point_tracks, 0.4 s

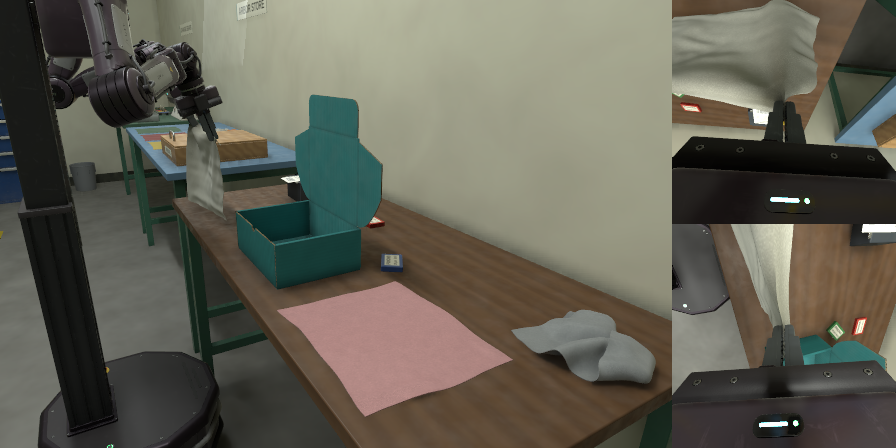R -338 -241 1245, 27 85 45, 83 -44 34, 2. L -445 -318 1419, 36 79 49, -50 -29 82, 2. Base. Camera 446, 0 -94 -33
0: (193.3, 91.6, 1.191)
1: (207.6, 136.2, 1.241)
2: (215.2, 133.1, 1.249)
10: (171.3, 84.8, 1.360)
11: (191.2, 120.7, 1.429)
12: (192.9, 121.4, 1.410)
base: (0.000, 0.000, 0.000)

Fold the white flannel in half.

0: (189.9, 101.6, 1.193)
1: (203.1, 145.9, 1.243)
2: (210.3, 143.2, 1.250)
10: (168.3, 93.4, 1.363)
11: (187.5, 129.3, 1.429)
12: (188.9, 130.1, 1.413)
